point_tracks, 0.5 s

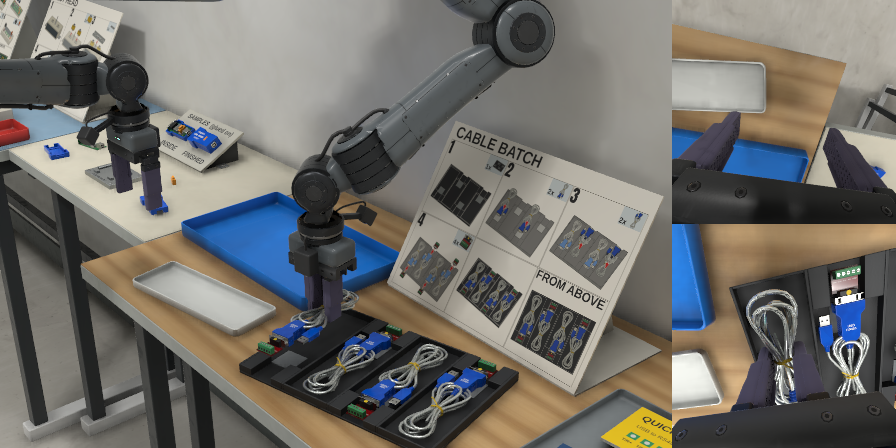R -18 130 1486, 3 91 42, 76 25 -60, 23. L -344 -54 1688, 3 91 42, -63 -31 71, 94. Base. Camera 1645, -3 -91 -42
0: (320.4, 237.3, 1.435)
1: (313.0, 303.4, 1.499)
2: (334.2, 312.0, 1.473)
10: (129.5, 126.9, 1.638)
11: (121.9, 183.1, 1.729)
12: (153.9, 201.8, 1.648)
base: (0.000, 0.000, 0.000)

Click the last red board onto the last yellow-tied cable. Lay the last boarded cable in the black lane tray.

0: (319.5, 242.3, 1.440)
1: (317.8, 310.3, 1.497)
2: (327.7, 314.4, 1.485)
10: (129.5, 126.7, 1.638)
11: (121.9, 182.9, 1.729)
12: (154.0, 201.6, 1.648)
